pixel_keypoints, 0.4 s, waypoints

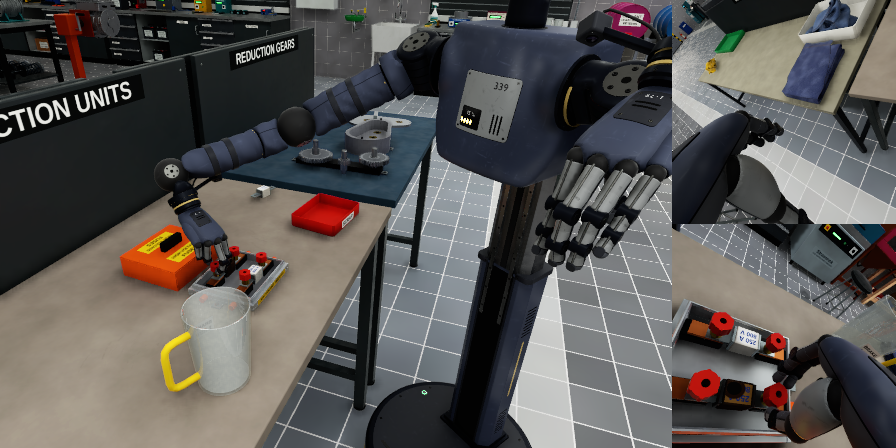R -278 92 1058, -2 88 47, 76 32 -56, 28, tips 16 25 124, 24 67 126, 7 68 126, -10 43 56, -22 42 51. L 239 5 447, -2 88 48, 82 -26 52, 96, tips 15 12 123, 21 -106 124, 4 -106 125, -13 -107 122, -28 -104 102. Base. Camera 659, 2 -88 -48

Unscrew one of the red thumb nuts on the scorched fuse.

R374490501381548512378568493t500499500i500504500m500502499r500497509l501497508 L783321501
